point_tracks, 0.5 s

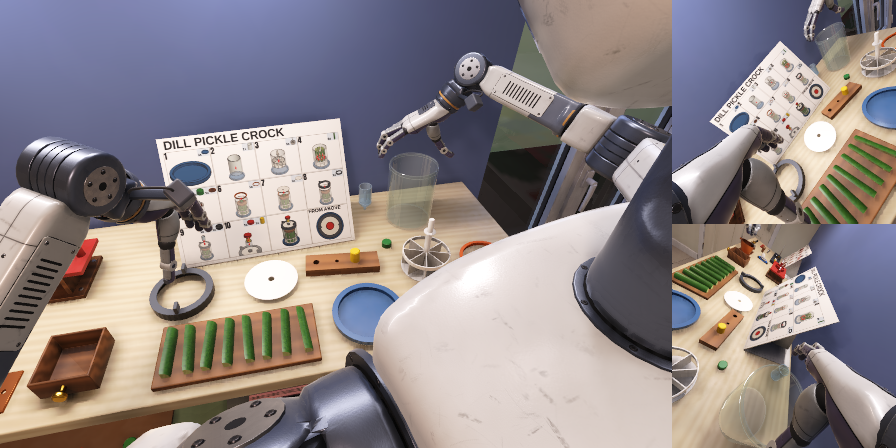R 191 -158 881, 3 78 63, -100 -2 7, 96, tips 15 -35 108, 21 128 108, 4 129 108, -12 128 107, -30 122 87. L -234 39 577, 2 78 63, -16 62 -76, 96, tips 15 12 123, 21 -106 124, 4 -106 125, -13 -107 122, -28 -104 102. Base. Camera 621, -2 -78 -63
0: (420.0, 109.1, 0.806)
1: (438.4, 157.8, 0.877)
2: (389.8, 157.2, 0.885)
3: (0.015, -0.035, 0.108)
4: (0.021, 0.128, 0.108)
5: (0.004, 0.129, 0.108)
6: (-0.012, 0.128, 0.107)
7: (-0.030, 0.122, 0.087)
10: (162.9, 183.4, 0.502)
11: (168.1, 274.2, 0.533)
12: (203.1, 224.5, 0.621)
13: (0.015, 0.012, 0.123)
14: (0.021, -0.106, 0.124)
15: (0.004, -0.106, 0.125)
16: (-0.013, -0.107, 0.122)
17: (-0.028, -0.104, 0.102)
base: (0.000, 0.000, 0.000)

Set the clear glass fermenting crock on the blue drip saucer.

0: (418.8, 123.2, 0.826)
1: (436.9, 169.7, 0.897)
2: (389.4, 169.0, 0.905)
3: (0.015, -0.032, 0.110)
4: (0.021, 0.126, 0.111)
5: (0.004, 0.126, 0.112)
6: (-0.012, 0.127, 0.108)
7: (-0.029, 0.122, 0.087)
10: (163.0, 183.4, 0.502)
11: (168.2, 274.2, 0.533)
12: (203.2, 224.5, 0.622)
